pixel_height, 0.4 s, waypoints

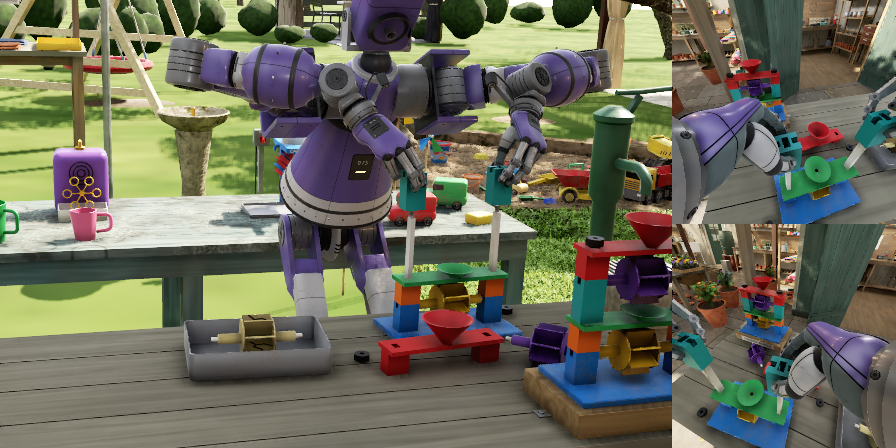R 153 365 1717, 47 87 18, 36 0 -93, 24, tips 15 27 124, 23 66 125, 7 66 125, -10 42 56. L 325 364 1784, -47 86 -19, -37 0 93, 25, tips 15 -27 124, 23 -66 125, 6 -66 125, -10 -42 56. Base. Camera 665, 1 25 97, 100 -4 0

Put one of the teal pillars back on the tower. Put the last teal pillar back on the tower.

R411186289500500500485t502521494i499489496m499489495r500500500 L500181290500499499485t502479494i498511497m500510497r500501500 B500500500
